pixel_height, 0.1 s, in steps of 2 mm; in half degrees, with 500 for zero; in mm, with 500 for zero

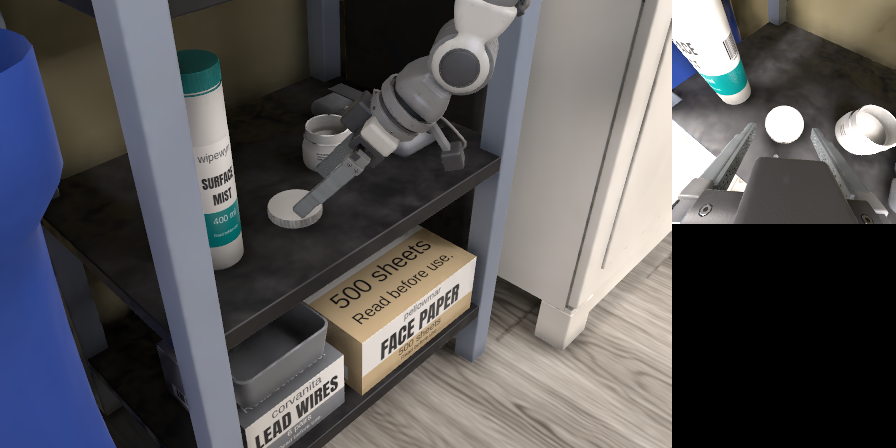R -34 450 682, -64 75 18, 27 0 96, 80. Camera 925, -1 60 80, 100 2 0

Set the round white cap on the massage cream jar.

R300194229504501515500
